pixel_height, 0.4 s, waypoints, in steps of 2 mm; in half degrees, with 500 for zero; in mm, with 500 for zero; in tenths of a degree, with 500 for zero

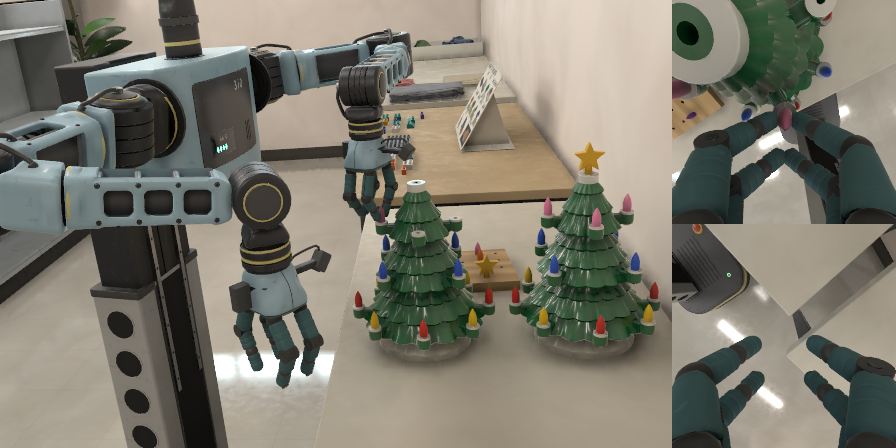R -108 443 750, 0 100 0, 66 0 -75, 38, tips 18 -27 131, 19 27 131, -19 27 131, -19 -27 131. L 30 391 1163, 0 100 0, -59 0 -81, 9, tips 19 13 130, 19 -12 131, -19 -5 129, -19 7 128. Base. Camera 1406, -3 33 94, 100 9 0

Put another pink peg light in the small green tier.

R280362482500501500501t500499499i500500500m500500500r500500500 L371207510500500500511t500505500i500494500m500494500r500506500 B500500500
